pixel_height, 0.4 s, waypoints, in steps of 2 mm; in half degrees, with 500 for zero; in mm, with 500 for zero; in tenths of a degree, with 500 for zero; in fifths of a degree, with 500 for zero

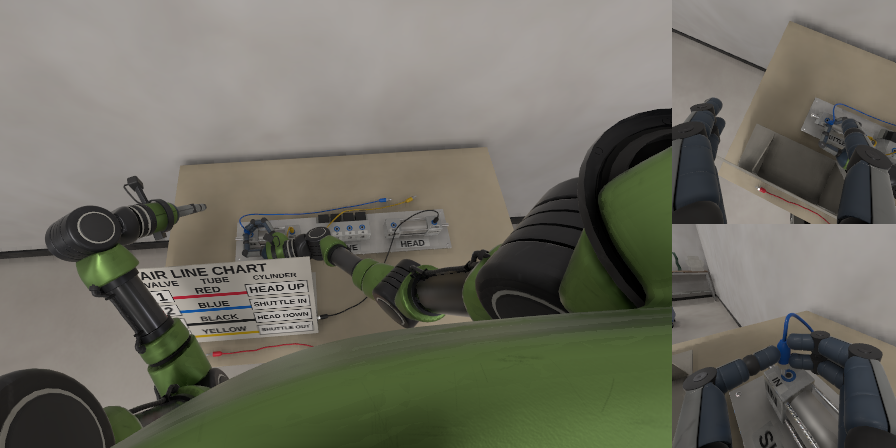R -270 868 351, -86 11 50, 49 -10 86, 6, tips 0 -12 128, 12 11 130, -12 11 131. L -381 648 294, -27 87 40, 91 10 41, 126, tips 0 75 145, 12 -74 147, -12 -74 147. Base. Head -19 67. Camera 1822, 0 92 40, 100 0 0

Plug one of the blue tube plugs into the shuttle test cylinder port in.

R245228477503500505494t500509495i500490494m500493496 L167217587 B500500500
